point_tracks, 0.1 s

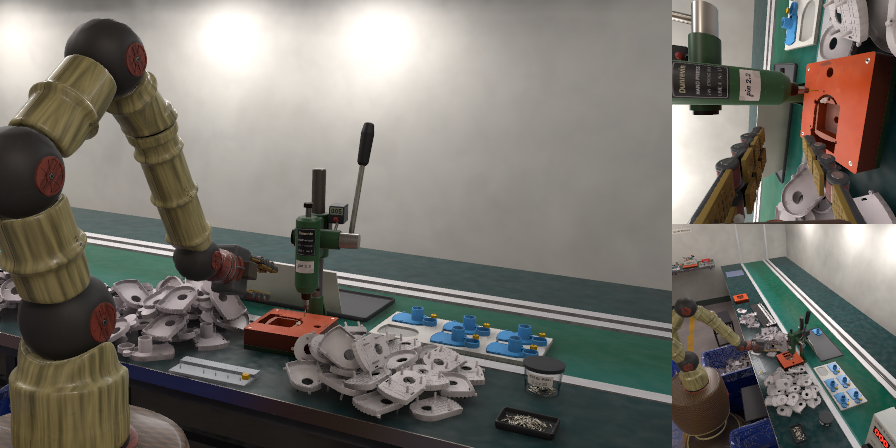R -152 122 1616, 34 22 92, -6 98 -21, 44. Base. Camera 596, 3 -98 -20
0: (236.7, 271.6, 1.506)
1: (263.8, 265.9, 1.622)
2: (261.2, 296.0, 1.609)
base: (0.000, 0.000, 0.000)

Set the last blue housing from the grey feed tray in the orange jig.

0: (234.5, 259.7, 1.517)
1: (255.3, 259.4, 1.638)
2: (260.7, 287.6, 1.615)
